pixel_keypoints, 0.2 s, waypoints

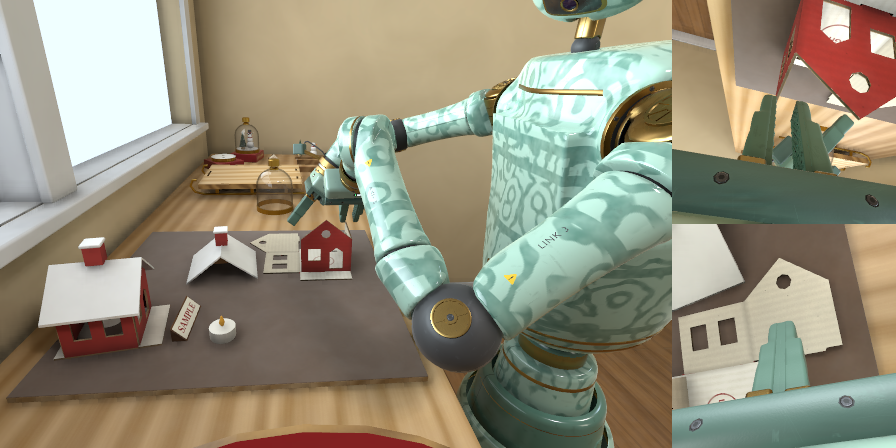R -96 -11 849, -62 77 18, -12 -31 94, 0. L 26 -17 737, -10 50 86, -99 3 -13, 15. Base. Camera 382, 3 -93 -38

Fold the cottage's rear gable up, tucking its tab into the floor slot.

R489432503456495503457491503 L521440506505493506522493505 B500500500
